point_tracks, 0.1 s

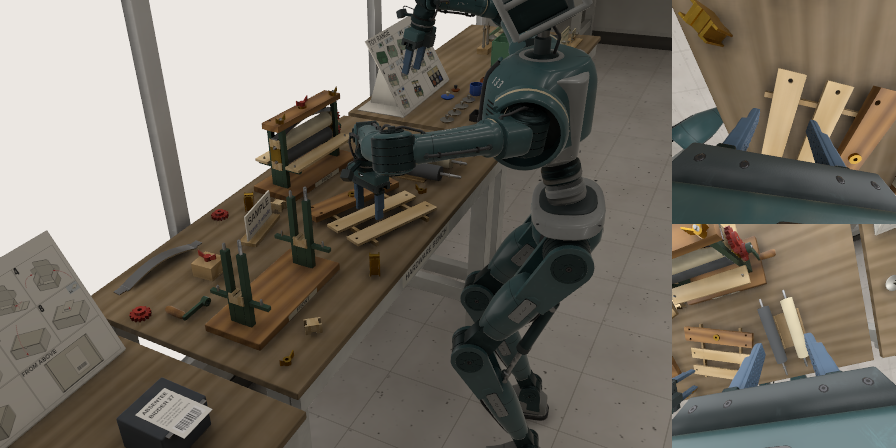R 223 -462 2070, -17 81 56, 58 -37 72, 56. L 86 -38 1803, 5 86 51, -61 -38 70, 66. Base. Camera 986, -5 -86 -51
0: (420.2, 26.9, 2.003)
1: (404.1, 69.1, 2.043)
2: (417.1, 63.6, 2.097)
10: (367.1, 166.0, 1.742)
11: (358.0, 202.1, 1.833)
12: (379.4, 214.3, 1.773)
base: (0.000, 0.000, 0.000)

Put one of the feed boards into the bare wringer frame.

0: (420.2, 26.9, 2.004)
1: (404.1, 69.2, 2.043)
2: (417.1, 63.7, 2.098)
10: (378.0, 166.8, 1.768)
11: (368.7, 202.3, 1.859)
12: (390.1, 214.3, 1.799)
